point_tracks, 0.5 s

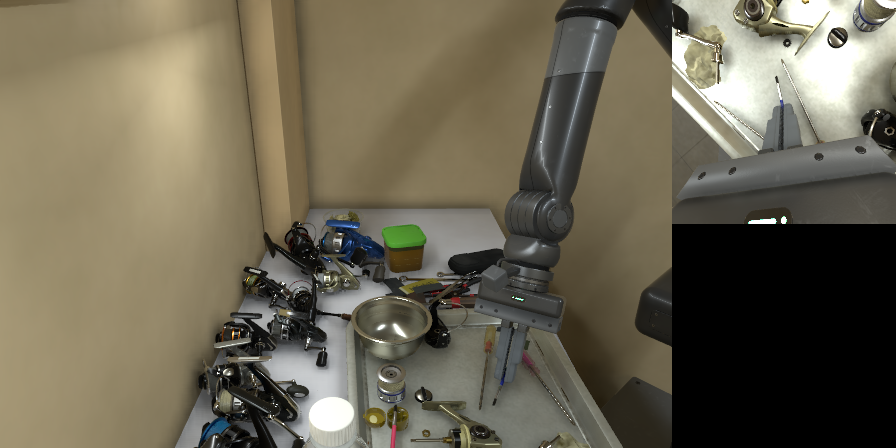R 238 208 737, -20 98 3, -85 -19 49, 3. Camera 1295, -5 -90 -43
0: (522.3, 287.3, 0.733)
1: (512.9, 373.3, 0.732)
2: (496.3, 368.0, 0.743)

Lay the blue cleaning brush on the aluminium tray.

0: (522.8, 288.7, 0.734)
1: (519.2, 376.5, 0.729)
2: (491.2, 367.4, 0.748)
